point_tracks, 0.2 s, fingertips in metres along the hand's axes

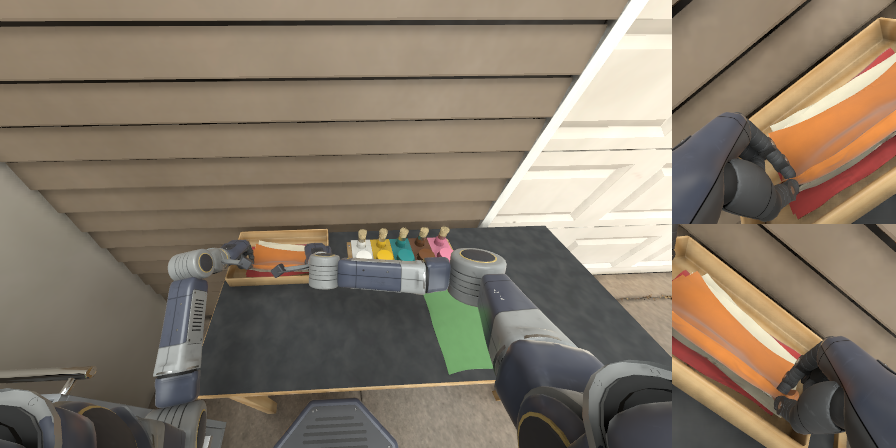R -77 138 712, -10 61 79, -14 -79 60, 0, tips 13 48 122, 16 61 124, 7 45 63, -10 43 56, -22 42 51. L -279 129 730, 10 61 79, -6 79 -60, 0, tips 15 -38 123, 17 -52 124, 7 -45 62, -10 -43 56, -22 -42 51. Base. Camera 671, 0 -70 -72
0: (311.3, 246.4, 0.617)
1: (310.9, 269.2, 0.706)
2: (310.4, 263.5, 0.718)
3 thumb: (0.013, 0.048, 0.122)
4 index: (0.016, 0.061, 0.124)
5 middle: (0.007, 0.045, 0.063)
6 ring: (-0.010, 0.043, 0.056)
7 little: (-0.022, 0.042, 0.051)
10: (232.8, 242.6, 0.636)
11: (248.6, 265.2, 0.724)
12: (250.4, 259.7, 0.736)
13 thumb: (0.015, -0.038, 0.123)
14 index: (0.017, -0.052, 0.124)
15 middle: (0.007, -0.045, 0.062)
16 ring: (-0.010, -0.043, 0.056)
17 little: (-0.022, -0.042, 0.051)
base: (0.000, 0.000, 0.000)

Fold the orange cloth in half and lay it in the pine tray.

0: (311.1, 242.0, 0.616)
1: (310.7, 265.4, 0.704)
2: (310.2, 259.8, 0.716)
3 thumb: (0.017, 0.058, 0.119)
4 index: (0.017, 0.052, 0.121)
5 middle: (0.006, 0.044, 0.063)
7 little: (-0.021, 0.041, 0.051)
10: (231.7, 239.0, 0.630)
11: (247.8, 262.2, 0.719)
12: (249.6, 256.7, 0.731)
13 thumb: (0.016, -0.050, 0.119)
14 index: (0.019, -0.042, 0.119)
16 ring: (-0.011, -0.043, 0.056)
17 little: (-0.021, -0.041, 0.051)
